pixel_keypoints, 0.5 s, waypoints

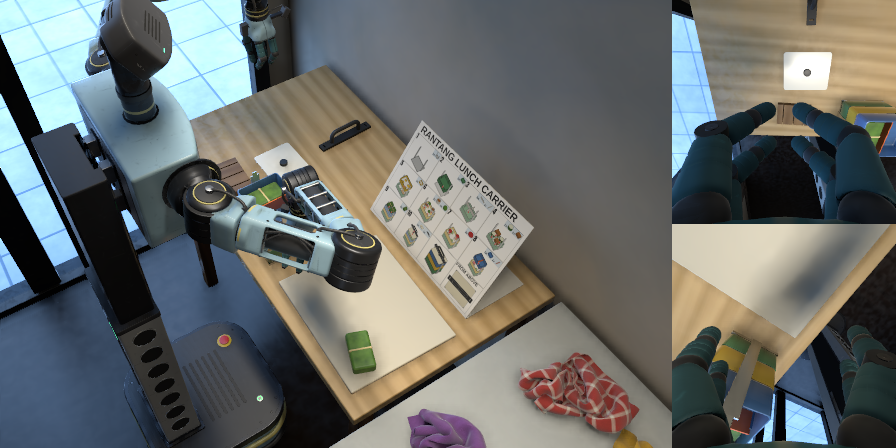R -76 51 1680, -1 62 78, -40 72 -57, 112, tips 19 -65 131, 19 65 131, -19 65 131, -19 -66 131. L -195 -433 1844, 0 63 78, 56 65 -52, 14, tips 19 15 131, 19 -15 131, -19 -15 131, -19 15 131. Base. Camera 2312, 0 -63 -78

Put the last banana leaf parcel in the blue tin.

R509612469506618473511692468i500500500m500500500r500500500 L421194500429258500422247500t500500500i500500500m500500500r500500500 B500500500
